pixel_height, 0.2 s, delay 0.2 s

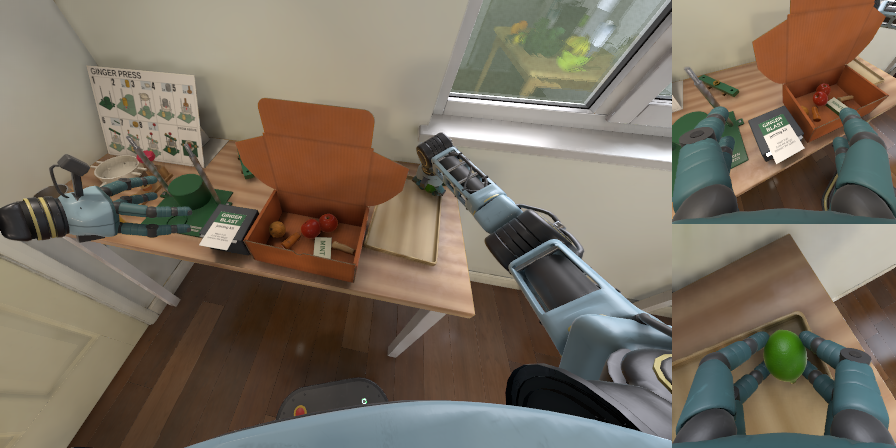R 319 537 592, 33 86 38, 76 0 -65, 29, tips 18 -22 131, 19 23 131, -19 24 131, -19 -20 131. L -329 330 312, 55 50 67, 77 0 -64, 112, tips 19 66 131, 19 -66 131, -19 -66 131, -19 66 131. Base. Camera 566, 0 78 62, 100 0 0

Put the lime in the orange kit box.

R429192050500474500485t500509498i500486496m500486496r500513496 L164202236i500500500m500500500r500500500 B500500500
